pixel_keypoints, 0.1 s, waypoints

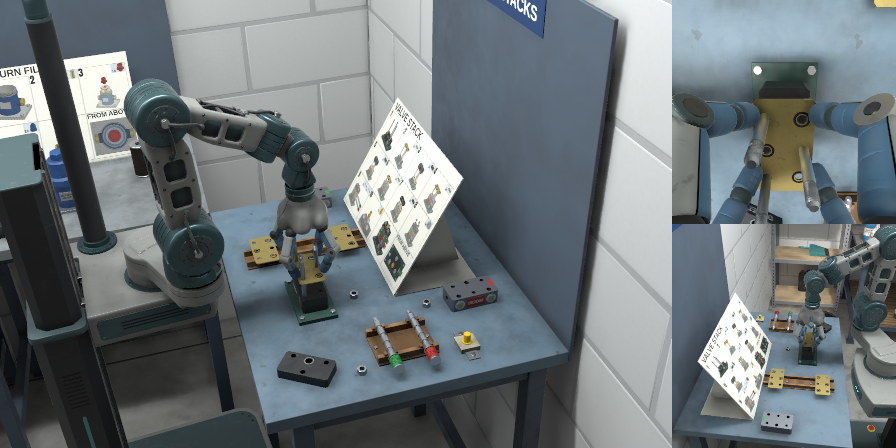R -63 76 1691, 5 84 54, 87 23 -44, 66, tips 0 -42 157, 43 0 157, 0 42 157, -43 0 157. Base. Camera 1080, -5 -84 -54

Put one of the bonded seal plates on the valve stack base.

R466504512456568510485580514t500508498i487500497m500486496r513500497 B500500500
